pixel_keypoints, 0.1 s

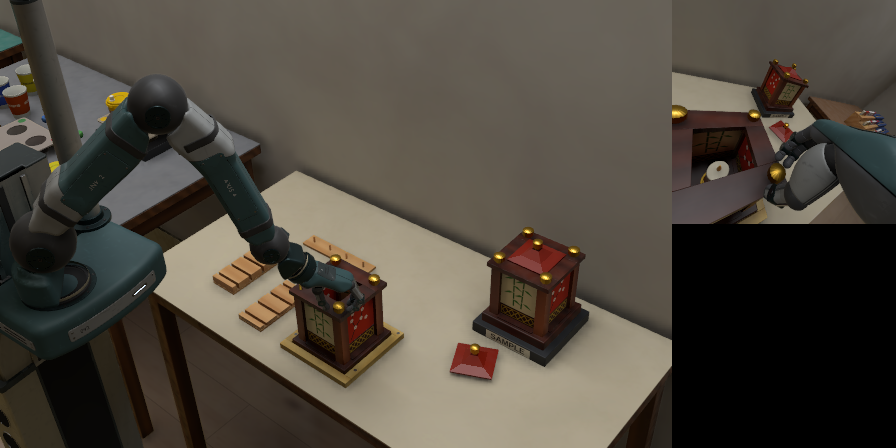R 4 167 1767, 8 69 72, 100 -2 -9, 34, tips 15 22 125, 24 71 126, 6 71 125. Base. Camera 1361, -7 -81 -59

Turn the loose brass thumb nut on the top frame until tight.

R497553508487622498515615503t500500500i500500500m500500500 B500500500
